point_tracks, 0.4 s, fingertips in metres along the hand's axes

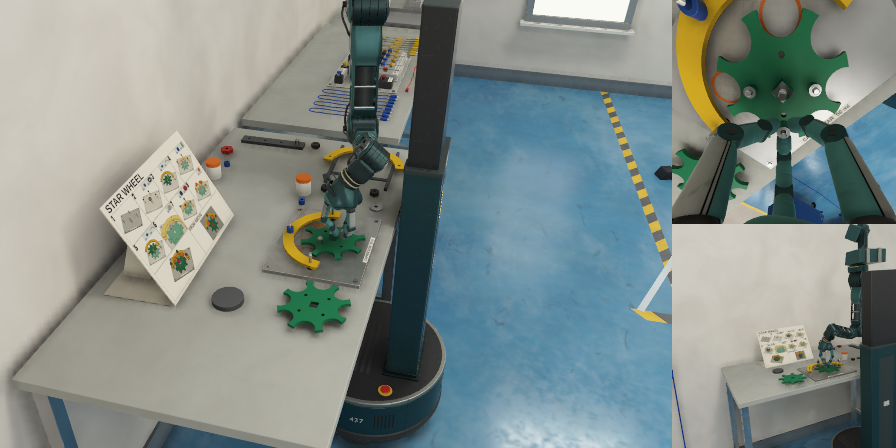R 15 21 1718, -4 83 56, 100 4 1, 10, tips 0 -14 152, 11 6 152, -11 6 151. Base. Camera 1053, 2 -83 -56
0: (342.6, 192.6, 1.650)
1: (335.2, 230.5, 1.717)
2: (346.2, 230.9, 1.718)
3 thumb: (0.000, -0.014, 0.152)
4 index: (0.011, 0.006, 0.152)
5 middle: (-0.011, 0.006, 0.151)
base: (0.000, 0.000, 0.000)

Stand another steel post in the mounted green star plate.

0: (342.1, 198.7, 1.659)
1: (337.1, 236.3, 1.726)
2: (344.4, 236.6, 1.726)
3 thumb: (0.000, 0.000, 0.144)
4 index: (-0.006, -0.007, 0.140)
5 middle: (0.004, -0.004, 0.141)
